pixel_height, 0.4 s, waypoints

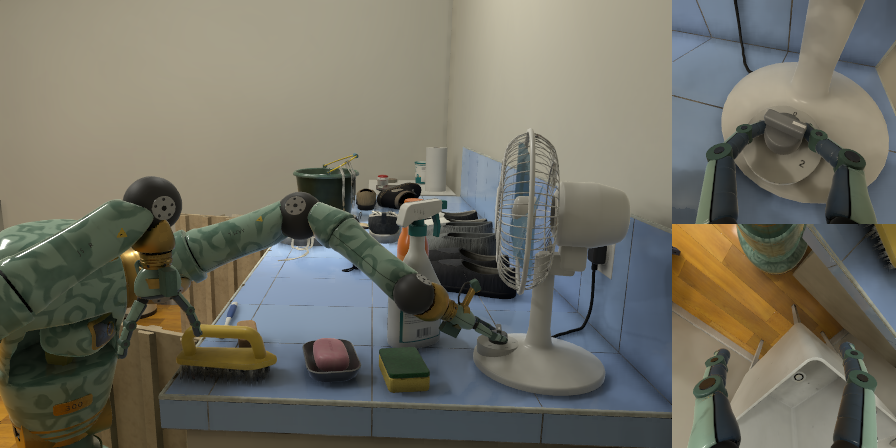R -218 284 636, 0 100 0, 75 0 66, 83, tips 0 -50 96, 0 49 97. L 279 378 874, 87 47 14, 16 0 -99, 24, tips 0 18 96, 0 -17 96. Camera 428, 0 21 98, 100 0 0

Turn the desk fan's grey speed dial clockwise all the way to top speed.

R161339144 L496333050500500500501t500502500i500498500
